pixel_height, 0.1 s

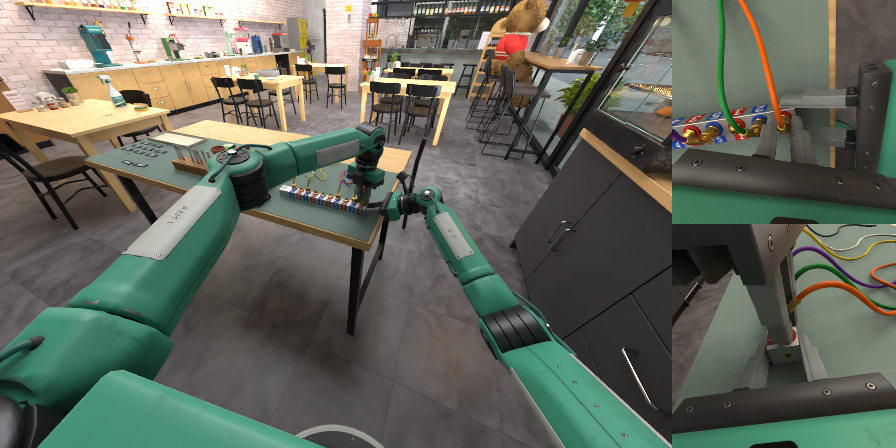R 99 454 624, -86 38 35, 38 0 92, 35. L 91 425 634, -1 100 0, 73 0 -68, 15. Camera 474, 0 64 77, 100 0 0

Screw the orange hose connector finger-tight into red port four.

R364208021500500500490 L362199050500552500515
